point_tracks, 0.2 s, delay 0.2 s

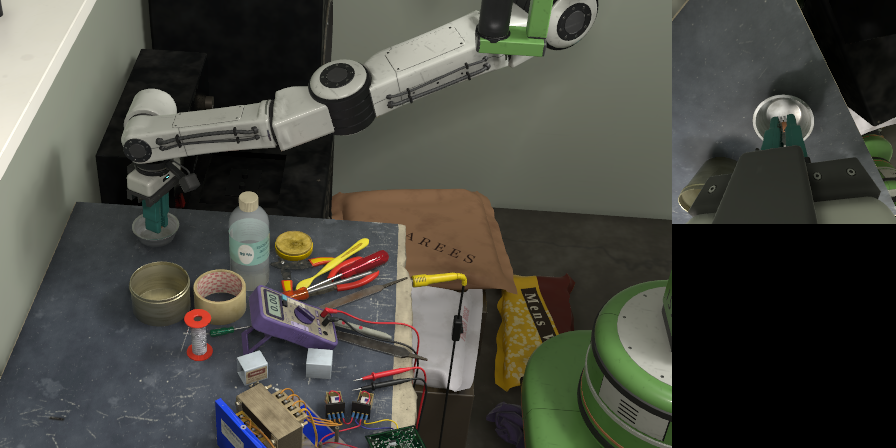R -321 -4 1912, -6 78 62, 47 -53 71, 10. Camera 1996, 4 -78 -62
0: (152.8, 166.5, 1.838)
1: (150.6, 225.4, 1.902)
2: (160.5, 216.5, 1.923)

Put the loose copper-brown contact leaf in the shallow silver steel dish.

0: (153.0, 175.2, 1.849)
1: (151.2, 233.2, 1.914)
2: (160.3, 225.0, 1.934)
